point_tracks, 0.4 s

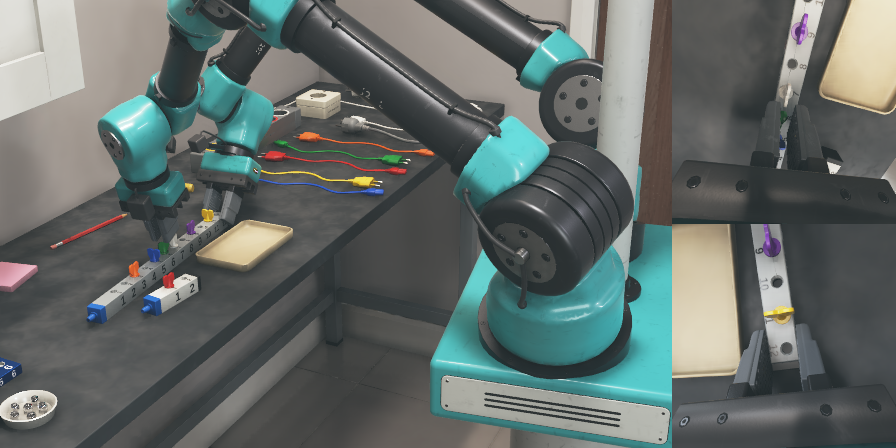R -203 -16 1777, -22 95 -21, -92 -13 38, 25. L -272 8 1623, 14 76 64, 93 12 -34, 11. Camera 714, -3 -92 -40
0: (234.8, 148.8, 1.803)
1: (229.1, 215.2, 1.769)
2: (206.6, 211.9, 1.786)
10: (143.8, 168.0, 1.547)
11: (171.6, 229.2, 1.618)
12: (154.5, 226.8, 1.629)

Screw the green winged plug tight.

0: (234.9, 149.8, 1.804)
1: (222.9, 215.1, 1.774)
2: (212.8, 213.6, 1.781)
10: (153.4, 167.5, 1.545)
11: (170.8, 226.5, 1.626)
12: (151.0, 228.2, 1.622)
